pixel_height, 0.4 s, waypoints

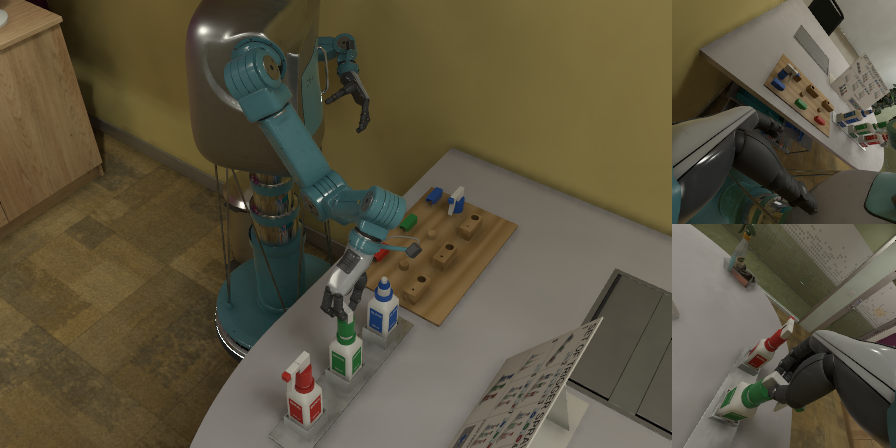R 11 1044 852, -1 100 -2, -74 -2 -68, 13, tips 16 30 124, 21 59 126, 4 59 125. L 17 1097 1598, -46 22 -86, -77 -58 27, 96, tips 15 12 123, 21 -106 124, 4 -106 125. Base. Camera 1281, -1 69 72, 100 1 0

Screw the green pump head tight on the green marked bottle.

R346302257502437499510t500497500i500507500m500507500 L344113183499500499500 B499500500
